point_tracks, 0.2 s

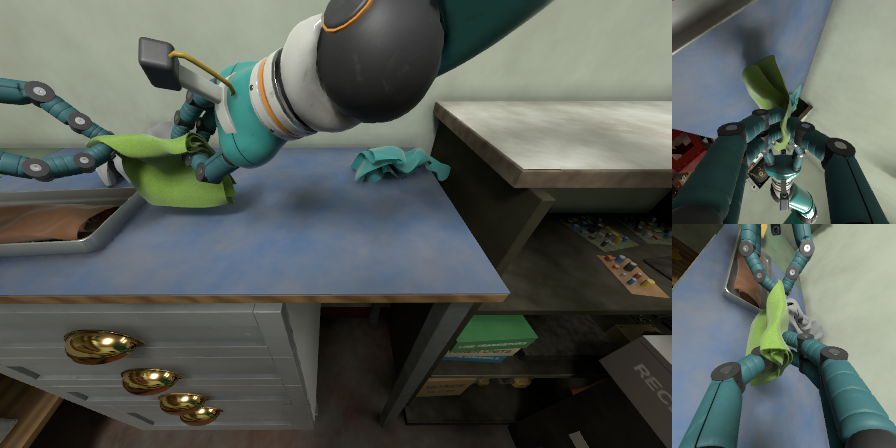R -166 -94 278, -82 2 58, -1 -100 3, 1, tips 0 -12 147, 12 6 148, -12 7 148. L -271 -89 267, 72 2 70, 0 -100 2, 0, tips 0 10 147, 12 -7 148, -12 -8 148. Base. Head 0 40. Camera 1054, 0 -77 -64
0: (256.9, 112.5, 0.209)
1: (191.9, 151.3, 0.278)
2: (192.2, 133.7, 0.278)
3: (0.000, -0.012, 0.147)
4: (0.012, 0.006, 0.148)
5: (-0.012, 0.007, 0.148)
10: (-128.6, 104.0, 0.184)
11: (93.4, 134.3, 0.268)
12: (92.9, 152.0, 0.267)
13: (0.000, 0.010, 0.147)
14: (0.012, -0.007, 0.148)
15: (-0.012, -0.008, 0.148)
base: (0.000, 0.000, 0.000)
head: (0.000, 0.699)

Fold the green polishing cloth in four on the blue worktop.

0: (257.1, 112.5, 0.209)
1: (192.0, 151.0, 0.277)
2: (192.3, 134.1, 0.278)
3: (0.000, 0.006, 0.139)
4: (0.012, -0.009, 0.141)
5: (-0.012, -0.006, 0.142)
10: (-129.3, 103.9, 0.184)
11: (93.1, 134.2, 0.268)
12: (92.6, 151.9, 0.267)
13: (0.000, -0.007, 0.139)
14: (0.012, 0.008, 0.142)
15: (-0.012, 0.005, 0.142)
base: (0.000, 0.000, 0.001)
